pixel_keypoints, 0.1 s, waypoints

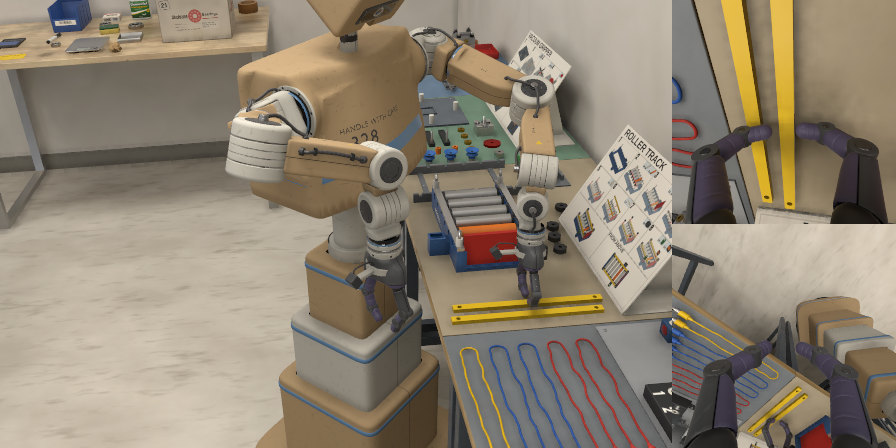R 91 173 1305, 6 86 50, -65 -35 68, 27, tips 0 -22 146, 0 21 147. L 429 172 1612, 6 92 38, -4 -38 92, 24, tips 0 21 131, 0 -20 131. Base. Camera 995, -5 -86 -50

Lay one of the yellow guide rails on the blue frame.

R548559500559651498539631501t500500500 L691548505685612504691626504t500500500i500500500 B500500500
